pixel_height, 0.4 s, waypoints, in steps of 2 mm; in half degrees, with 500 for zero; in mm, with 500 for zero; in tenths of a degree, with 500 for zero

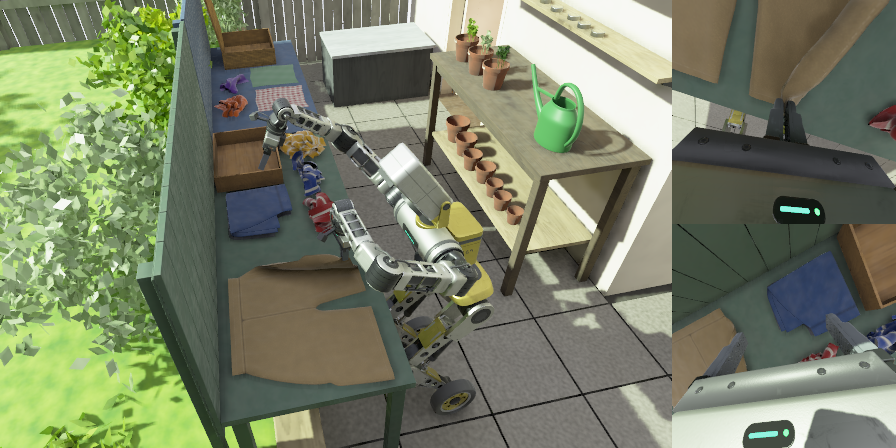R -288 968 1465, -42 91 1, 2 0 100, 110. L -5 1184 1167, 0 100 -1, -36 0 93, 4. Base. Camera 2112, -2 66 75, 100 3 0

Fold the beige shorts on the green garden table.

R263156572500500500500 L343255464500500500496 B500500526
